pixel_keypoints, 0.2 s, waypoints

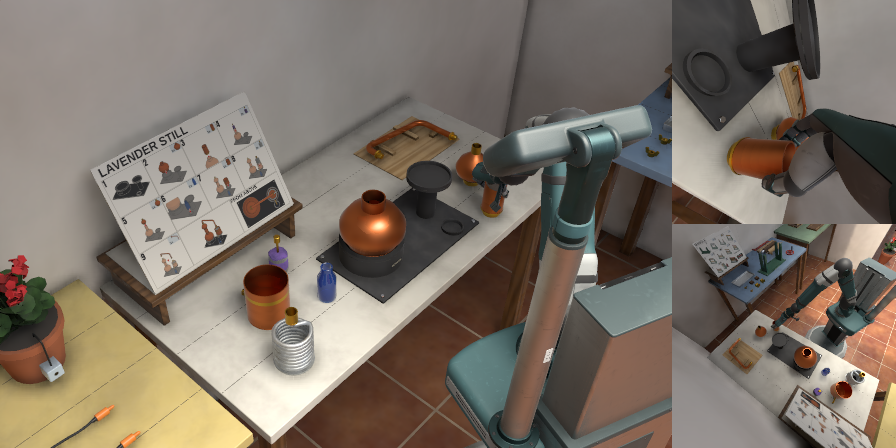R 411 -93 1895, 44 37 82, -65 -50 57, 49, tips 15 15 124, 21 79 125, 3 78 125. Base. Camera 1264, 0 -75 -66

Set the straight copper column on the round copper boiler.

R644415499665452501648437497t503535490i499475494m500486496
